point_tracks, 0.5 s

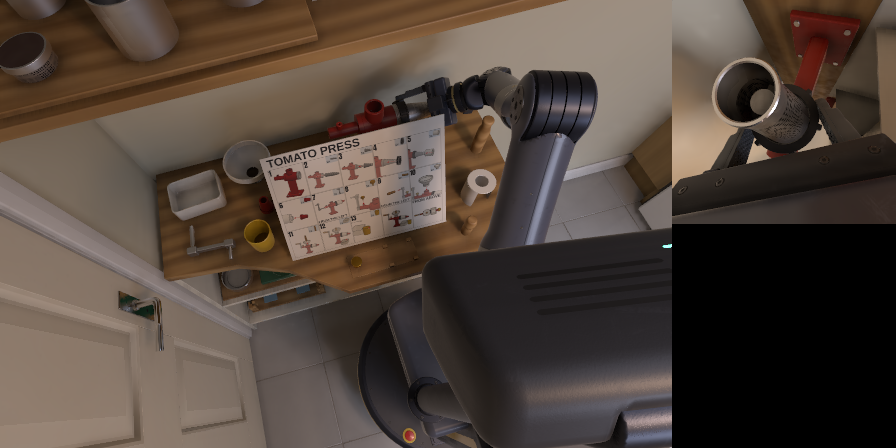R 176 -280 999, -82 12 57, 25 96 16, 74. Base. Camera 974, -7 -40 -91
0: (449.9, 99.4, 0.931)
1: (399.6, 94.6, 0.991)
2: (407.8, 131.6, 1.006)
base: (0.000, 0.000, 0.000)

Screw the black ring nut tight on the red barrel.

0: (439.3, 76.1, 0.950)
1: (396.9, 103.9, 1.028)
2: (408.1, 120.6, 0.970)
